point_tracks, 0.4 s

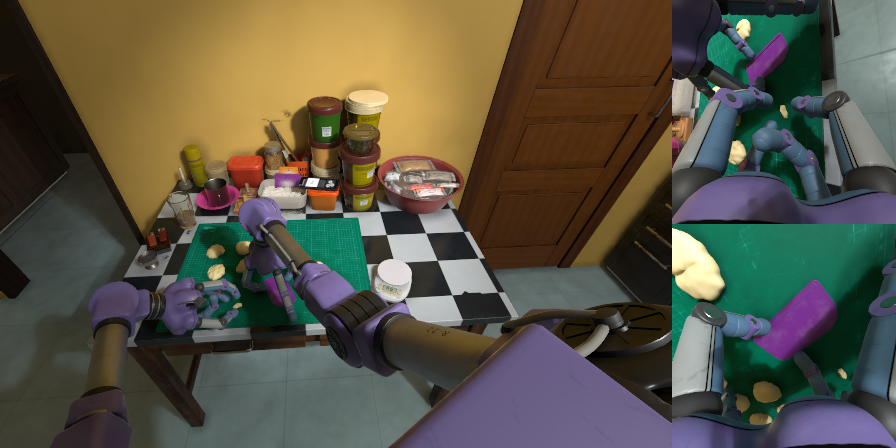R -184 180 974, 2 75 66, -89 31 -34, 55, tips 0 -38 169, 146 0 157, 0 37 167, -146 0 157. L -296 224 877, 61 19 77, 60 52 -61, 36, tips 0 27 179, 35 0 179, 0 -28 179, 26 0 114. Camera 779, 0 -76 -65
0: (268.3, 255.1, 0.895)
1: (286.0, 277.7, 0.986)
2: (262.5, 287.0, 0.961)
3: (0.000, -0.038, 0.169)
4: (0.146, 0.000, 0.157)
5: (0.000, 0.037, 0.167)
6: (-0.146, 0.000, 0.157)
10: (184.3, 304.8, 0.785)
11: (231.0, 311.7, 0.860)
12: (223.1, 297.9, 0.894)
13: (0.000, 0.027, 0.179)
14: (0.035, 0.000, 0.179)
15: (0.000, -0.028, 0.179)
16: (0.026, 0.000, 0.114)

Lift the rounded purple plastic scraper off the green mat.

0: (268.2, 257.3, 0.899)
1: (283.1, 280.9, 0.987)
2: (264.3, 288.3, 0.966)
3: (0.000, -0.033, 0.168)
4: (0.139, 0.000, 0.164)
5: (0.000, 0.030, 0.166)
6: (-0.139, 0.000, 0.163)
10: (184.2, 304.8, 0.785)
11: (230.9, 311.7, 0.860)
12: (223.0, 297.9, 0.894)
13: (0.000, 0.028, 0.180)
14: (0.034, 0.000, 0.179)
